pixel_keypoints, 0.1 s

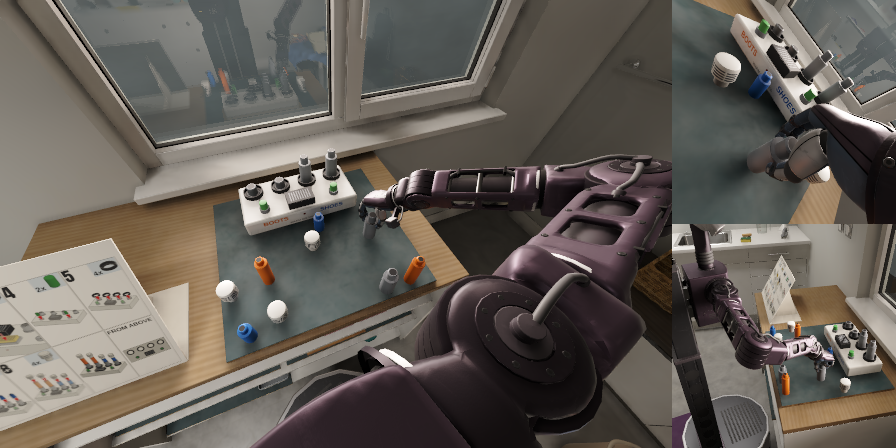R 96 -10 648, 0 61 79, -70 -57 43, 29, tips 13 17 105, 20 58 105, 5 59 105, -8 34 54, -18 33 49. Base. Head -37 51. Camera 591, 0 -61 -79

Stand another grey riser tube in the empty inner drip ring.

R531425468531482478521472468t502519495i499491497m500492497r500500498l501500498
